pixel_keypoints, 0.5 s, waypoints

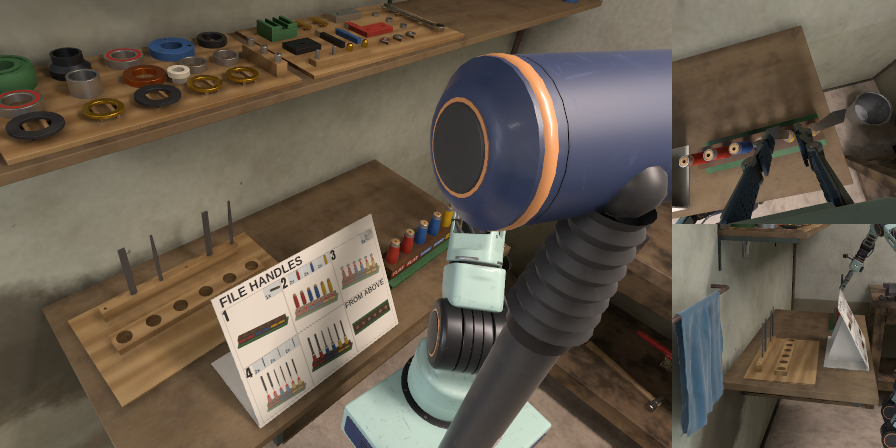R 351 -111 1303, -38 45 81, 72 -40 56, 36. Base. Camera 942, 9 -75 -65

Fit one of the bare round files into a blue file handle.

R634382508602425508614414508 B500500500
